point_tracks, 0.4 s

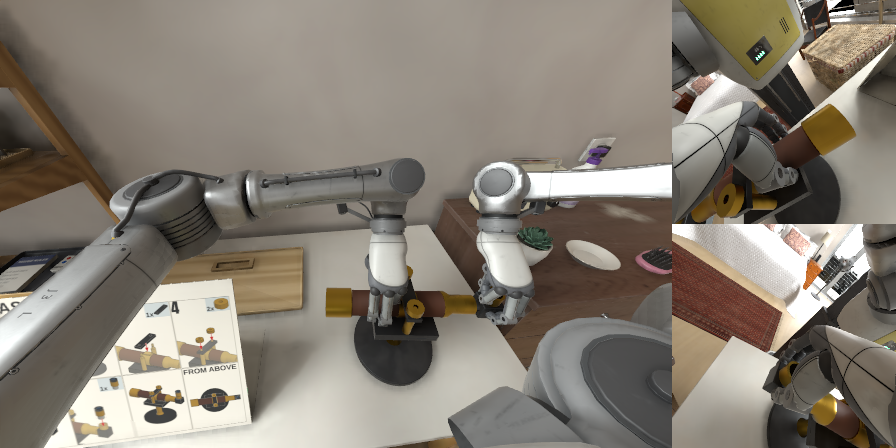R 308 156 449, 0 77 64, -4 64 -77, 31, tips 15 28 134, 26 75 135, 9 76 135, -11 46 60. L 79 157 456, 0 78 63, 1 -63 78, 43, tips 14 -23 134, 26 -81 135, 7 -82 135, -11 -47 60. Base. Head -21 39. Camera 586, 0 -78 -63
0: (520.2, 261.4, 0.372)
1: (482.7, 289.7, 0.468)
2: (495.2, 313.0, 0.429)
3: (0.015, 0.028, 0.134)
4: (0.026, 0.075, 0.135)
5: (0.009, 0.076, 0.135)
6: (-0.011, 0.046, 0.060)
10: (381.4, 260.7, 0.380)
11: (372.1, 287.1, 0.480)
12: (375.9, 314.8, 0.431)
13: (0.014, -0.023, 0.134)
14: (0.026, -0.081, 0.135)
15: (0.007, -0.082, 0.135)
16: (-0.011, -0.047, 0.060)
base: (0.000, 0.000, 0.000)
head: (-0.366, 0.679)

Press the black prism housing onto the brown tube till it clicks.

0: (515.1, 261.2, 0.372)
1: (480.2, 292.7, 0.463)
2: (488.7, 309.1, 0.435)
3: (0.019, 0.073, 0.112)
4: (0.023, 0.052, 0.127)
5: (0.006, 0.053, 0.125)
10: (381.2, 260.6, 0.380)
11: (372.3, 289.8, 0.474)
12: (375.1, 311.2, 0.437)
13: (0.018, -0.071, 0.113)
14: (0.023, -0.055, 0.128)
15: (0.006, -0.055, 0.125)
head: (-0.364, 0.679)
